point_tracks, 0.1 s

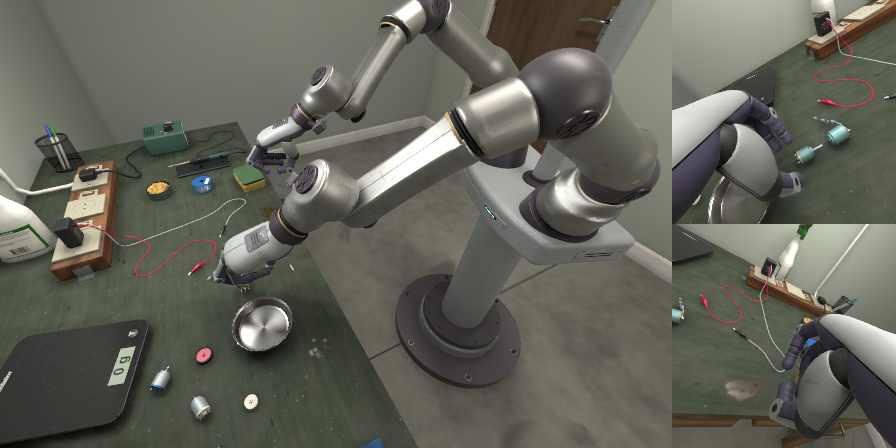R -157 -122 757, -13 79 60, -99 -6 -13, 0, tips 18 36 113, 25 67 114, 5 36 98, -11 31 88. L -162 94 578, -14 61 78, 93 -19 32, 38, tips 17 -24 137, 25 -79 138, 6 -79 138, -11 -31 89. Camera 524, 0 -73 -68
0: (272.9, 128.1, 0.685)
1: (276.8, 175.0, 0.759)
2: (268.8, 174.4, 0.756)
3: (0.018, 0.036, 0.113)
4: (0.025, 0.067, 0.114)
5: (0.005, 0.036, 0.098)
6: (-0.011, 0.031, 0.088)
10: (245.2, 236.1, 0.484)
11: (266.0, 268.4, 0.587)
12: (235.4, 275.7, 0.569)
13: (0.017, -0.024, 0.137)
14: (0.025, -0.079, 0.138)
15: (0.006, -0.079, 0.138)
16: (-0.011, -0.031, 0.089)

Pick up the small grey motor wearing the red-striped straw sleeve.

0: (272.9, 128.1, 0.685)
1: (276.9, 175.0, 0.759)
2: (268.7, 174.3, 0.756)
4: (0.025, 0.067, 0.115)
10: (241.1, 236.9, 0.490)
11: (262.1, 268.7, 0.593)
12: (231.8, 276.4, 0.574)
13: (0.017, -0.025, 0.137)
15: (0.005, -0.079, 0.138)
16: (-0.011, -0.031, 0.088)
